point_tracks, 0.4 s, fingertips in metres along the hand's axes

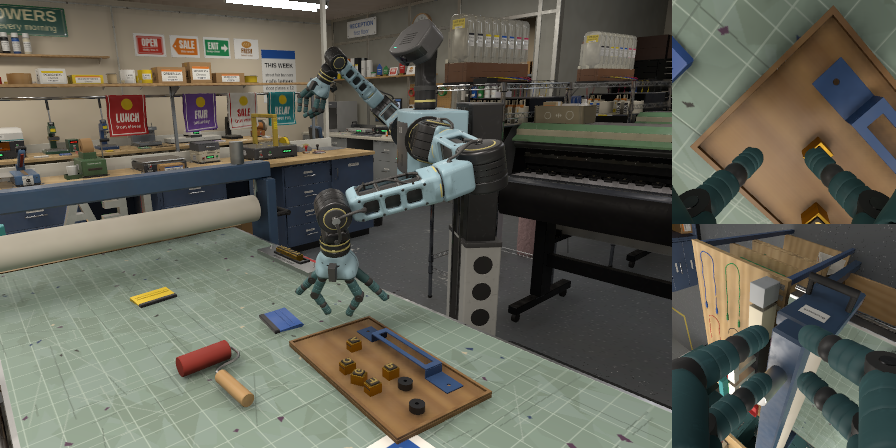R -111 -418 1794, -50 74 45, 65 66 -38, 18, tips 19 -17 131, 19 17 131, -19 17 131, -19 -17 131. L 8 167 1010, 7 87 49, 98 4 -20, 112, tips 19 92 115, 19 -92 115, -19 -23 132, -19 23 132. Base. Camera 514, -3 -97 -26
0: (320.9, 82.8, 1.741)
1: (301.9, 107.9, 1.801)
2: (308.3, 113.8, 1.787)
3 thumb: (0.019, -0.017, 0.131)
4 index: (0.019, 0.017, 0.131)
5 middle: (-0.019, 0.017, 0.131)
6 ring: (-0.019, -0.017, 0.131)
10: (335.2, 254.7, 0.952)
11: (370.1, 304.9, 0.997)
12: (308.5, 300.4, 1.023)
13 thumb: (0.019, 0.092, 0.115)
14 index: (0.019, -0.092, 0.115)
15 middle: (-0.019, -0.023, 0.132)
16 ring: (-0.019, 0.023, 0.132)
base: (0.000, 0.000, 0.000)

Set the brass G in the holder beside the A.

0: (320.9, 82.8, 1.740)
1: (301.9, 107.9, 1.801)
2: (308.3, 113.8, 1.787)
4 index: (0.019, 0.017, 0.132)
5 middle: (-0.019, 0.017, 0.132)
6 ring: (-0.019, -0.016, 0.130)
10: (350.8, 273.7, 0.859)
11: (389.3, 334.8, 0.882)
12: (323.6, 323.5, 0.932)
13 thumb: (0.019, 0.092, 0.116)
16 ring: (-0.019, 0.023, 0.131)
